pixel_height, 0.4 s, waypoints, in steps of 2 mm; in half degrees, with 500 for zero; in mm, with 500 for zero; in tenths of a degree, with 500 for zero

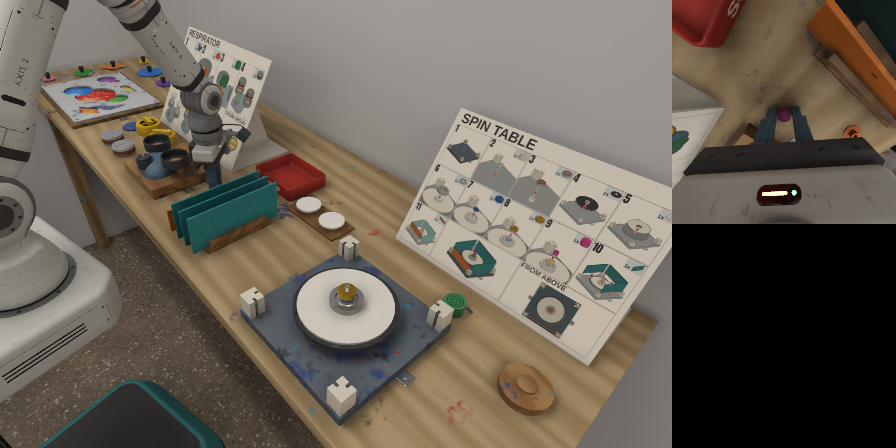R -278 578 897, 0 100 -1, -6 -1 -100, 23. Base. Camera 1443, 2 61 79, 100 -4 0

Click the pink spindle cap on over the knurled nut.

R214182435500500500477 B500500500
